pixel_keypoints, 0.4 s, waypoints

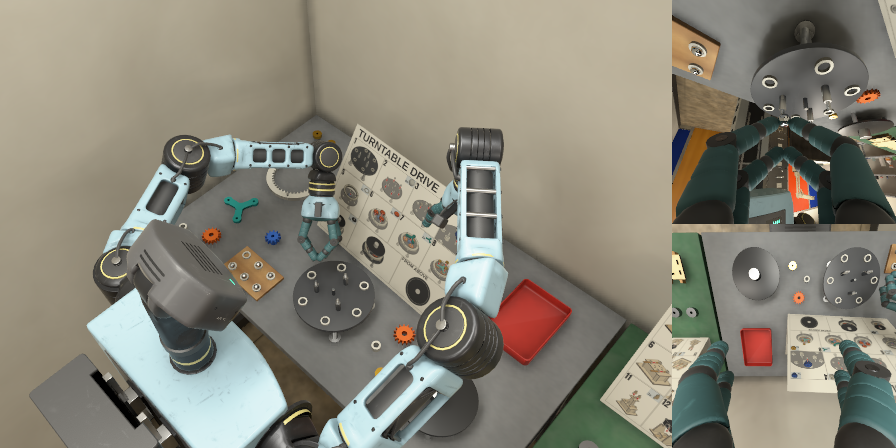R 229 20 1153, 4 62 79, -71 -54 45, 112, tips 19 -66 131, 19 66 131, -19 66 131, -19 -66 131. L -40 67 1427, -6 98 16, 99 8 -11, 10, tips 18 13 130, 19 -13 130, -19 -7 130, -19 6 130. Base. Camera 1310, -4 -61 -79

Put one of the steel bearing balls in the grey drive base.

R632451500653545500596486500 L526519463518599466509594468t500497500i500504499m500505498r500496498 B500500500
